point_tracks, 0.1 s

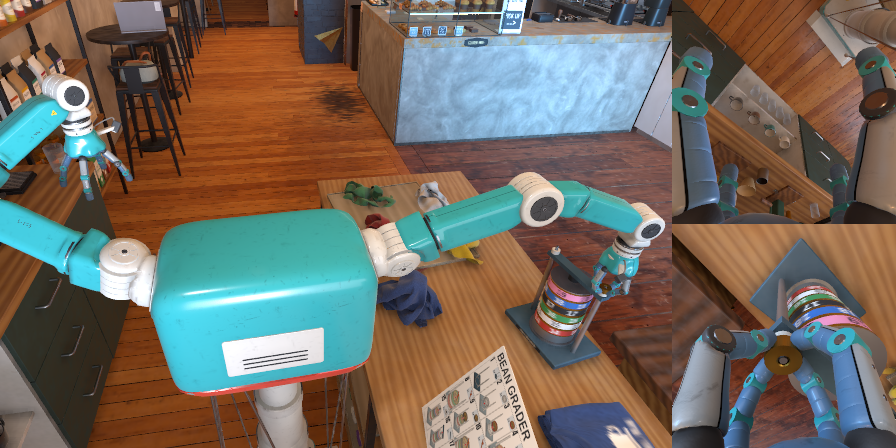R 693 167 1145, -3 80 59, -28 -58 77, 20, tips 0 -17 121, 16 0 121, 0 16 121, -17 0 121. L -574 -106 1065, -2 81 59, 98 -11 17, 126, tips 0 73 123, 73 0 123, 0 -73 123, -73 0 123. Base. Camera 1073, 2 -81 -59
0: (623.1, 252.0, 1.073)
1: (609.6, 293.0, 1.129)
2: (598.0, 282.3, 1.160)
3: (0.000, -0.017, 0.121)
4: (0.016, 0.000, 0.121)
5: (0.000, 0.016, 0.121)
6: (-0.017, 0.000, 0.121)
10: (79.3, 132.4, 0.994)
11: (127.8, 176.1, 1.077)
12: (62.5, 181.6, 1.052)
13: (0.000, 0.073, 0.123)
14: (0.073, 0.000, 0.123)
15: (0.000, -0.073, 0.123)
16: (-0.073, 0.000, 0.123)
base: (0.000, 0.000, 0.000)

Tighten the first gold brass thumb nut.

0: (624.0, 252.0, 1.073)
1: (608.0, 291.0, 1.135)
2: (601.0, 284.1, 1.155)
3: (0.000, -0.003, 0.113)
4: (-0.003, -0.001, 0.108)
5: (0.000, -0.003, 0.108)
6: (0.004, -0.001, 0.108)
10: (79.7, 132.3, 0.994)
11: (128.1, 176.0, 1.077)
12: (62.8, 181.5, 1.052)
